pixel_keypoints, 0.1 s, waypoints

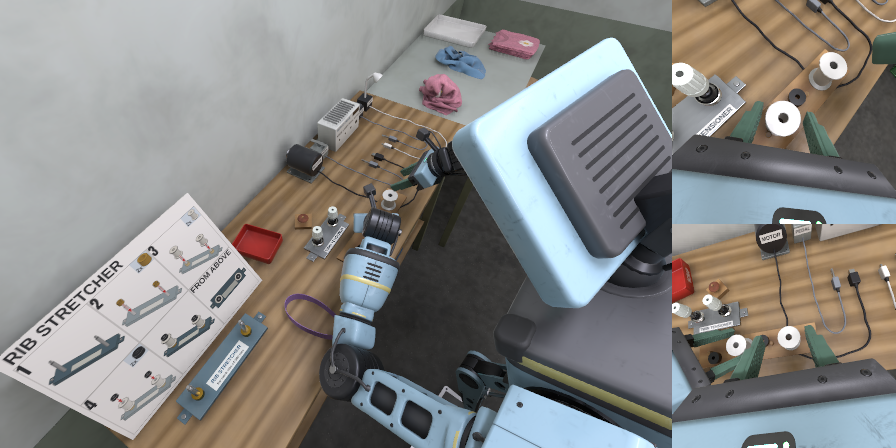R 180 -124 960, -57 19 80, 50 -69 52, 57. L 100 -10 974, 0 -8 100, 100 0 0, 57. Base. Camera 827, 0 -60 -80

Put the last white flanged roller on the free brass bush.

R597411500558445500569420500 L540498500545493500524493500 B500500500
